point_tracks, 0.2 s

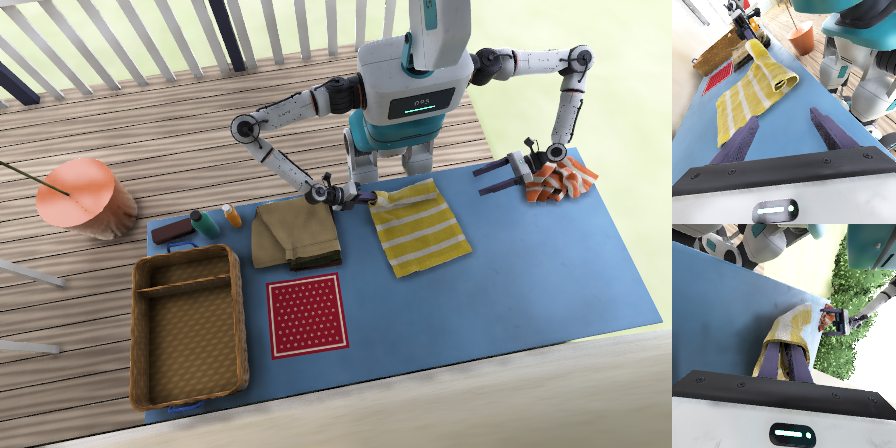R 158 -89 1362, 87 4 49, 46 -41 -78, 14. L 531 -154 1376, -84 33 43, 5 -73 68, 96. Base. Camera 1296, -3 -37 -93
0: (350.2, 196.3, 1.303)
1: (375.4, 200.8, 1.376)
2: (380.6, 196.5, 1.349)
10: (512.3, 168.6, 1.325)
11: (475.3, 171.4, 1.415)
12: (481.8, 192.1, 1.337)
base: (0.000, 0.000, 0.000)

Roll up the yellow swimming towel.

10: (512.2, 168.7, 1.324)
11: (477.7, 176.8, 1.427)
12: (479.2, 186.4, 1.325)
